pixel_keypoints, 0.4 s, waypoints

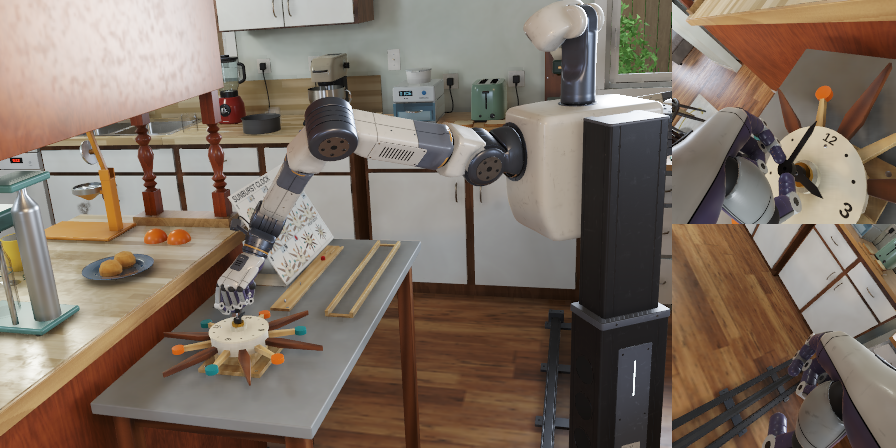R 671 -128 2147, 7 95 30, -28 -27 92, 27, tips 16 18 107, 16 76 107, 6 44 74, -10 41 66, -22 39 60. L -222 200 1664, 7 94 33, 70 -28 65, 5, tips 18 -33 106, 18 -60 108, 7 -45 63, -10 -42 56, -22 -42 51. Base. Camera 1593, -8 -95 -30

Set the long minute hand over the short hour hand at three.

R729372500732434502725430498t500500500i500500500m500500499r500500500l500500500 L395559500405631499398635502t500492496i502510495m500501500r499501501l500500500 B500500500
